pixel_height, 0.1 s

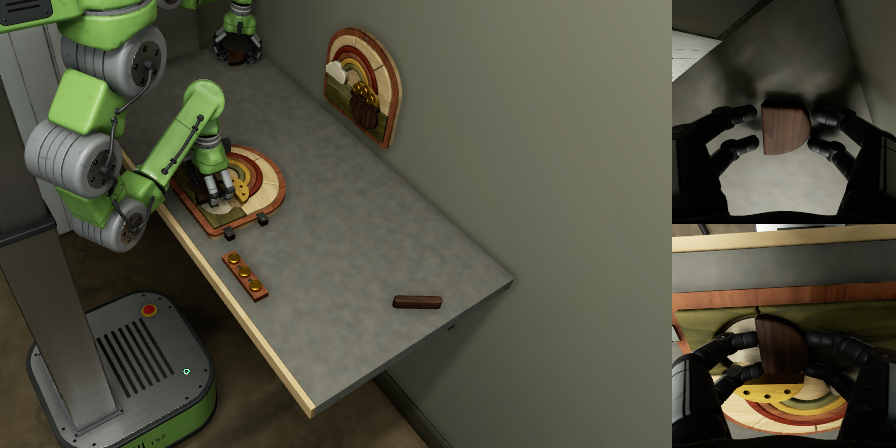R -188 962 996, 0 100 0, -58 0 81, 43, tips 18 -30 132, 18 28 130, -18 28 130, -18 -29 130. L -198 977 1599, -9 100 -1, 99 9 10, 52, tips 19 34 134, 18 -35 134, -18 -35 134, -18 34 134. Base. Camera 984, 8 72 69, 99 -10 0

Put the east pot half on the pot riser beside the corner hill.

R209191023500500500485t500505498i500489495m500491497r500511496 L236057007500500501499t500500500i500500500m500500500r500500500 B500500500
